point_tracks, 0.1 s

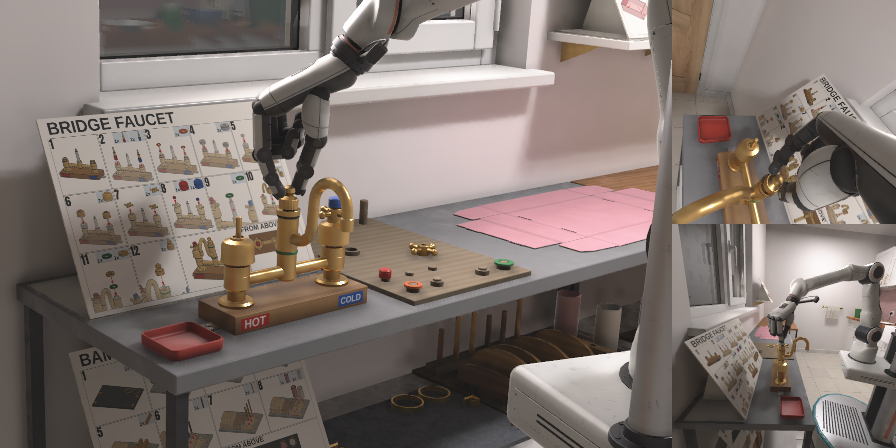R -69 -58 1615, -5 97 25, -100 -6 5, 0, tips 6 54 177, 37 78 178, 9 63 100, -14 58 89, -31 58 79. Base. Camera 559, 4 -96 -26
0: (290.6, 100.0, 1.586)
1: (294.3, 183.2, 1.615)
2: (280.5, 182.4, 1.616)
3: (0.006, 0.054, 0.177)
4: (0.037, 0.078, 0.178)
5: (0.009, 0.063, 0.100)
6: (-0.014, 0.058, 0.089)
7: (-0.031, 0.058, 0.079)
base: (0.000, 0.000, 0.000)

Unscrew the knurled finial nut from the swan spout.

0: (290.8, 100.3, 1.586)
1: (295.5, 183.5, 1.615)
2: (279.9, 182.6, 1.616)
3: (0.010, 0.048, 0.177)
4: (0.033, 0.084, 0.178)
5: (0.009, 0.063, 0.099)
6: (-0.014, 0.058, 0.088)
7: (-0.030, 0.058, 0.079)
